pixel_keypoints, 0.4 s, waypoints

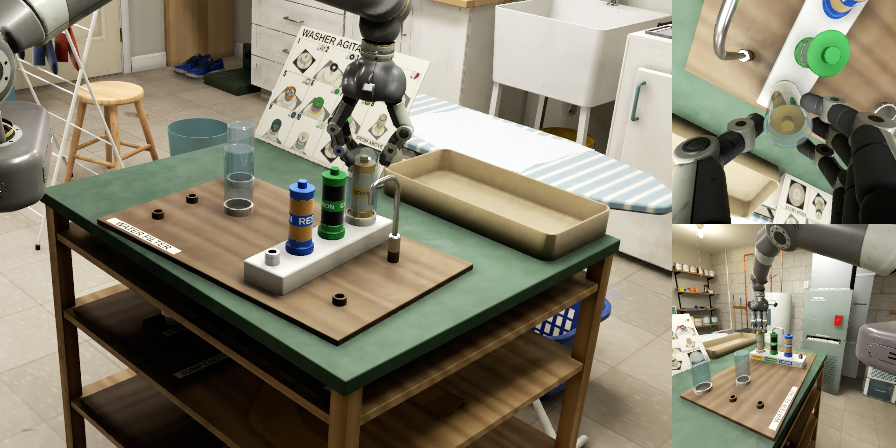R 58 -132 1660, -8 91 41, -97 -16 17, 52, tips 0 -34 176, 30 26 176, 0 41 179, -30 28 177. Base. Camera 754, 5 -91 -41

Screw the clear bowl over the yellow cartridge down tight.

R537296500550397500510387501t500497500i500503500m500503500r500503500 B500500500
